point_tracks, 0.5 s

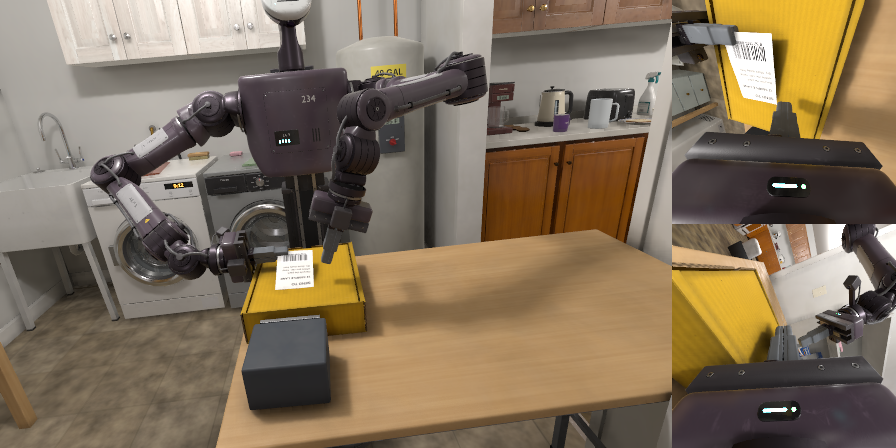R -117 64 826, 100 -10 2, -7 -81 -58, 0. L -17 64 741, -26 91 33, 96 23 13, 0. Base. Camera 436, -8 -93 -35
0: (227.3, 257.4, 0.824)
1: (282.6, 255.6, 0.832)
2: (281.2, 248.6, 0.820)
10: (342.7, 198.8, 0.702)
11: (331.2, 256.3, 0.742)
12: (321.4, 254.1, 0.740)
base: (0.000, 0.000, 0.000)

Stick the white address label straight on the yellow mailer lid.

0: (225.8, 258.1, 0.823)
1: (281.1, 255.8, 0.832)
2: (279.7, 249.6, 0.818)
10: (342.6, 198.8, 0.702)
11: (331.3, 256.4, 0.742)
12: (321.3, 254.1, 0.740)
